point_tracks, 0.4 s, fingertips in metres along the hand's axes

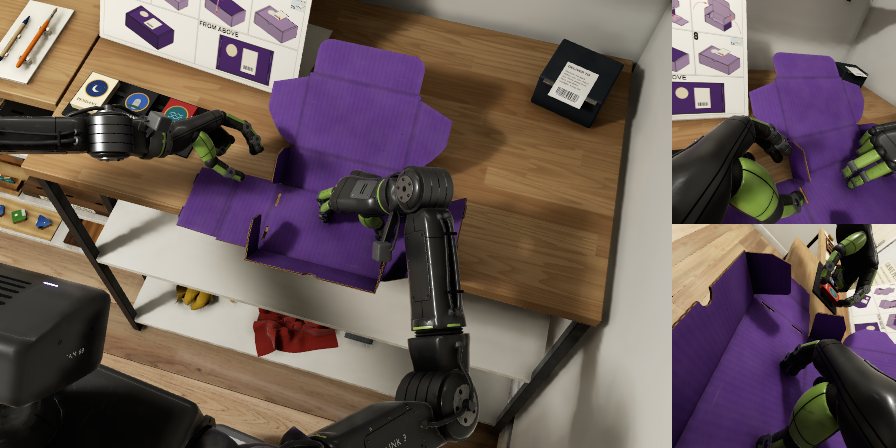R 28 0 1207, 3 39 92, -90 -39 19, 80, tips 14 -2 124, 24 94 126, 7 93 125, -10 41 65, -21 39 59. L -148 -104 1180, 69 57 44, -40 81 -43, 42, tips 15 -19 124, 24 -75 125, 6 -76 126, -10 -40 66, -21 -39 60. Base. Camera 1068, 1 -49 -87
0: (351.7, 192.3, 1.097)
1: (379.4, 234.8, 1.198)
2: (325.0, 211.5, 1.217)
3 thumb: (0.014, -0.002, 0.124)
4 index: (0.024, 0.094, 0.126)
5 middle: (0.007, 0.093, 0.125)
6 ring: (-0.010, 0.041, 0.065)
7 little: (-0.021, 0.039, 0.059)
10: (187.5, 112.5, 1.127)
11: (235.9, 174.3, 1.167)
12: (253.0, 145.2, 1.194)
13 thumb: (0.015, -0.019, 0.124)
14 index: (0.024, -0.075, 0.125)
15 middle: (0.006, -0.076, 0.126)
16 ring: (-0.010, -0.040, 0.066)
17 little: (-0.021, -0.039, 0.060)
base: (0.000, 0.000, 0.000)

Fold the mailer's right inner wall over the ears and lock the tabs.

0: (350.6, 196.7, 1.108)
1: (378.6, 238.9, 1.208)
2: (325.9, 216.8, 1.228)
3 thumb: (0.015, 0.000, 0.124)
4 index: (0.024, 0.093, 0.125)
10: (191.1, 112.5, 1.142)
11: (249.7, 166.4, 1.155)
12: (266.0, 132.4, 1.185)
13 thumb: (0.015, -0.016, 0.124)
14 index: (0.024, -0.078, 0.125)
15 middle: (0.006, -0.078, 0.126)
